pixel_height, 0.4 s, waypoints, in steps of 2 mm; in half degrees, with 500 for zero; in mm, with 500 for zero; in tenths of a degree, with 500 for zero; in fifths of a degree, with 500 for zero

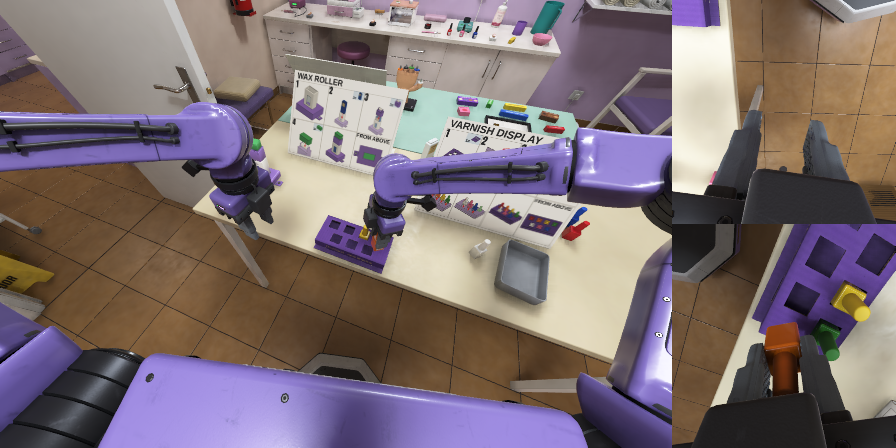R 110 507 315, 1 100 0, -24 1 97, 27. L -160 397 278, 0 100 0, -51 -1 -86, 36. Base. Head 7 55. Camera 1438, 0 82 58, 100 0 0

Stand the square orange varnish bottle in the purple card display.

R352214460501558501491 L258224521500500500500
